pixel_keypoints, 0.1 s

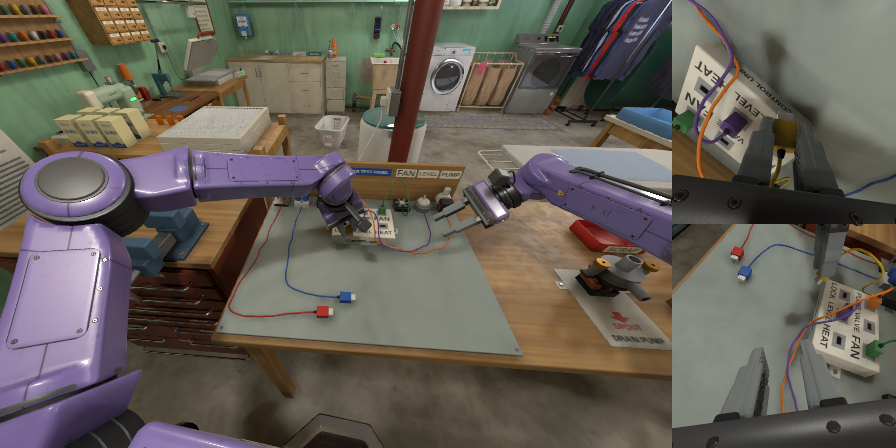R 259 2 544, -78 47 40, -32 -86 40, 33. L 31 11 610, 20 50 85, -89 46 -6, 23. Base. Camera 524, 0 -73 -69

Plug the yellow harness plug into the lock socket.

R657461500 L505463530505493544511490539 B500500500
